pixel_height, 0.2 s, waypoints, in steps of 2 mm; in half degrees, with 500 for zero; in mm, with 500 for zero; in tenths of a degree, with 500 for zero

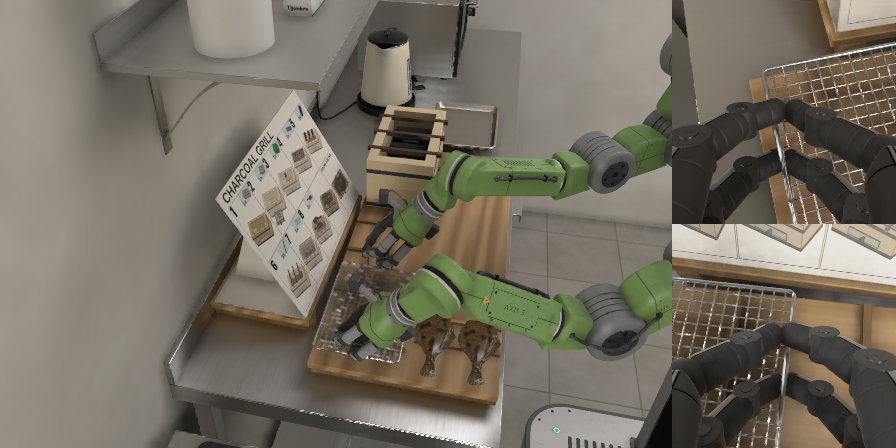R 59 861 977, -61 79 6, 10 0 100, 0, tips 18 -8 146, 18 5 146, -18 5 146, -18 -6 146. L 4 859 752, -55 79 29, 47 0 88, 0, tips 18 7 146, 18 -6 146, -18 -5 145, -18 5 145. Base. Camera 1866, -1 62 78, 100 2 0

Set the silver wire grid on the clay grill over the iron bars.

R375237519t500502499i500498498m500499498r500501499 L350321519500500500501t500498499i500504498m500500499r500500499 B500500500
